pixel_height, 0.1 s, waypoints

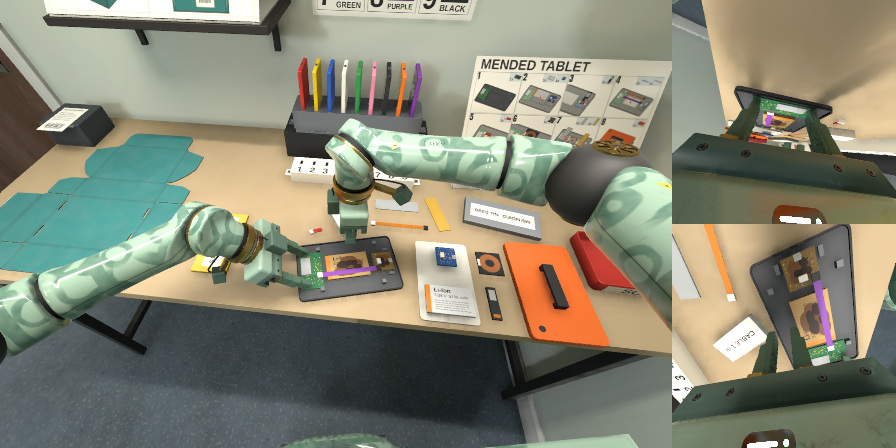R 29 479 358, 0 100 1, 1 1 -100, 19. L -68 513 297, 66 75 10, -15 0 99, 64. Base. Head -4 52. Camera 536, 0 78 62, 100 0 0

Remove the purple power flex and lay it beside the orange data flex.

R332248055499499500500 L302269010500500502501 B500501500 E505500
